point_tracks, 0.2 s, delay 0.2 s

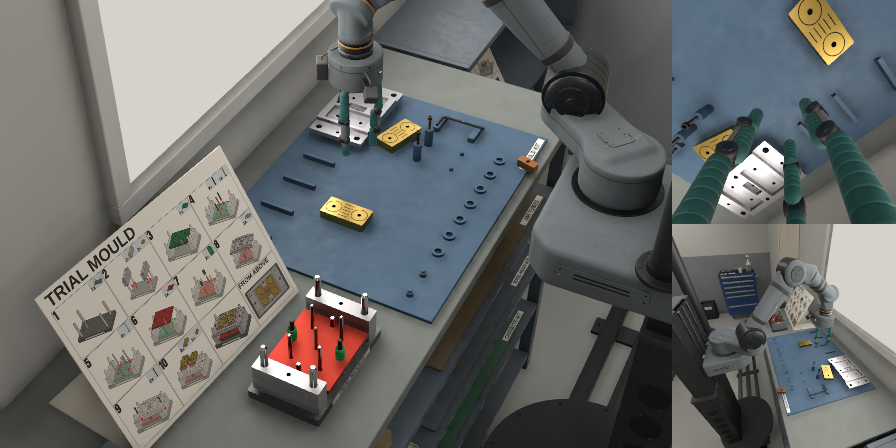R 36 -163 2009, 1 75 66, -50 58 -65, 53. Base. Camera 1331, -1 -74 -67
0: (354.3, 85.7, 1.930)
1: (363.0, 127.9, 2.033)
2: (344.5, 148.1, 1.986)
base: (0.000, 0.000, 0.000)

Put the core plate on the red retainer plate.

0: (356.5, 60.2, 2.011)
1: (364.7, 101.6, 2.115)
2: (347.3, 120.7, 2.068)
